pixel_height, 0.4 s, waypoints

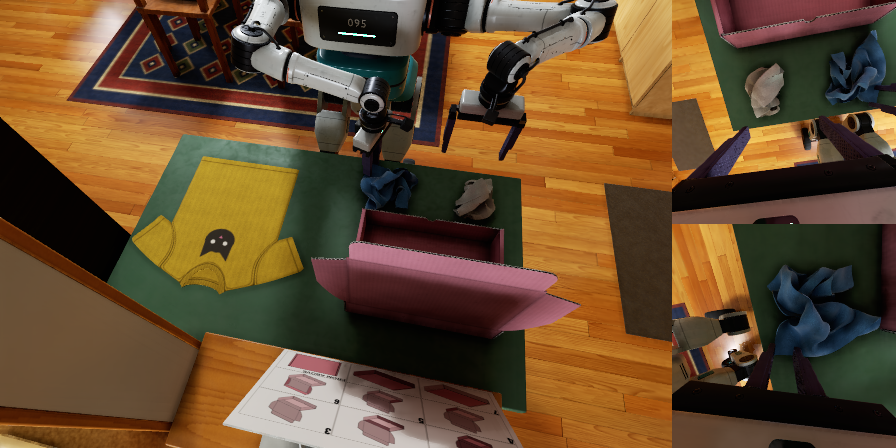R 57 885 679, 0 100 0, -51 0 -86, 33. L 306 772 631, 0 100 0, -98 0 22, 128. Base. Camera 903, -4 87 49, 100 5 0

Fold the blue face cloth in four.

R370166012
